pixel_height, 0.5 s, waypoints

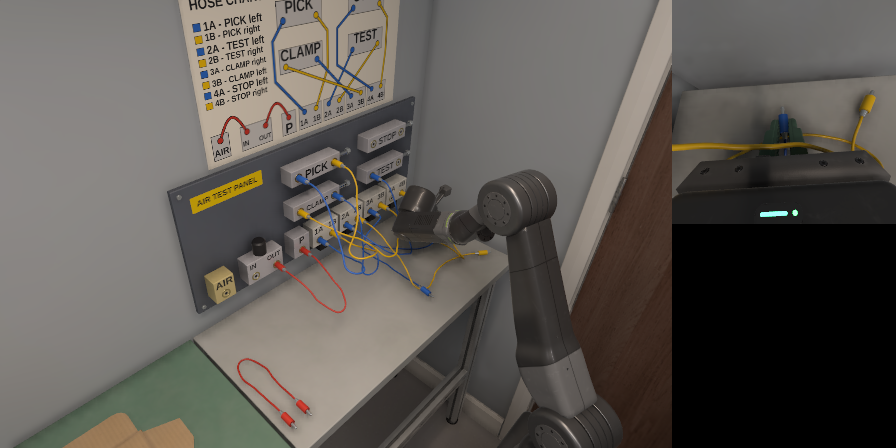R 302 786 1073, 43 78 45, 72 0 -70, 12. Base. Camera 804, 0 57 82, 100 0 0

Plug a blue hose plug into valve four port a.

R428238053500438500488 B500500500
